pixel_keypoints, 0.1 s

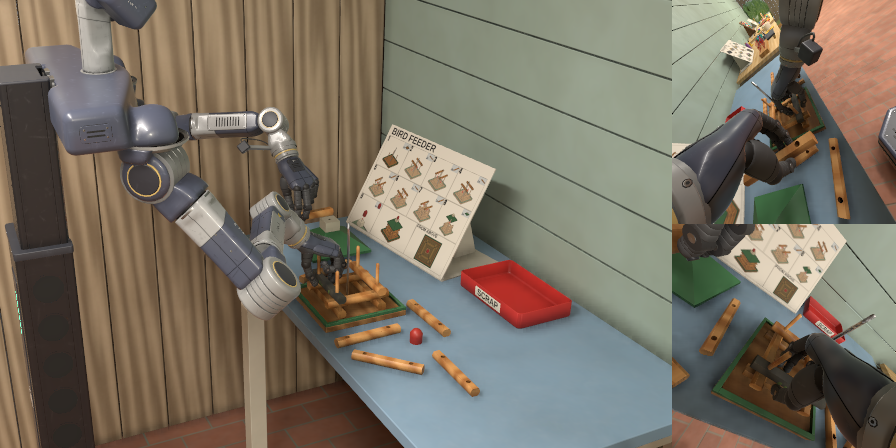R -28 125 2096, 8 90 44, 90 -25 35, 27, tips 15 25 124, 24 68 125, 7 66 125, -10 41 66, -21 39 59. L -95 -20 2204, 4 95 32, -55 -25 80, 17, tips 15 -29 124, 24 -61 125, 7 -61 125, -10 -43 56, -22 -42 51. Base. Camera 1021, 1 -92 -40

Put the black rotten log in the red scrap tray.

R482511500480584501495577500t500503500i500496500m500495500r500500500l501500500 L457414500458484497462488503t502481494i498510496m499511495r500500500l501501501 B500500500
